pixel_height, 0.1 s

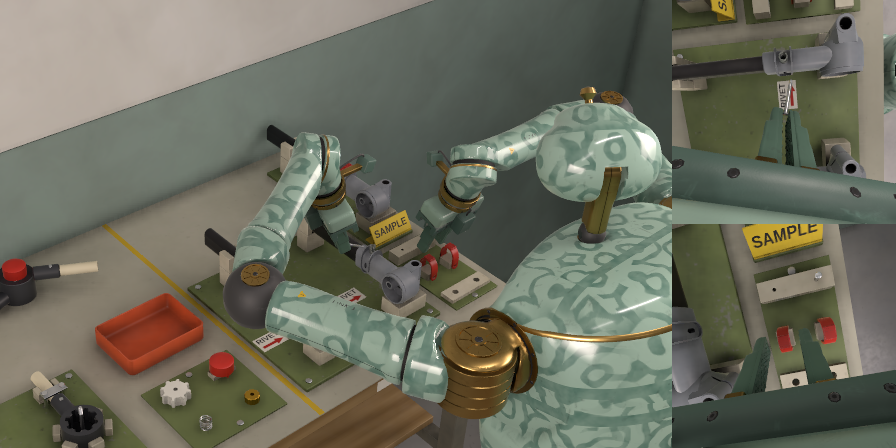R 231 1173 1585, -22 94 25, 75 0 66, 32. L 65 1117 1492, 25 94 22, 40 11 -91, 6. Base. Camera 1249, 3 59 81, 100 -5 0

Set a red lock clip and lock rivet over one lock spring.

R430243068500500500500 L336247127505490485494 B500500500
